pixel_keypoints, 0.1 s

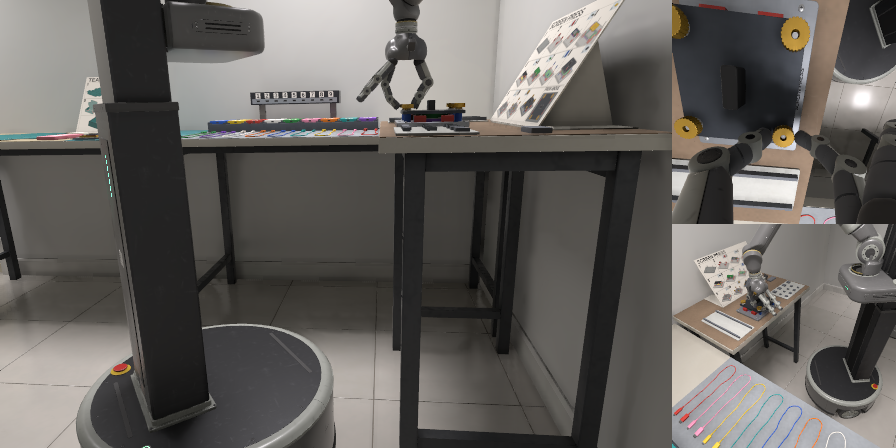R 194 -344 1256, 2 97 26, -100 1 5, 29, tips 0 -28 175, 30 124 157, 0 24 178, -30 125 157. Base. Camera 909, -2 -97 -26

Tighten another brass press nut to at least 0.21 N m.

R568248500573315500562316500t500502500i500499500m500495500r500500500 B500500500
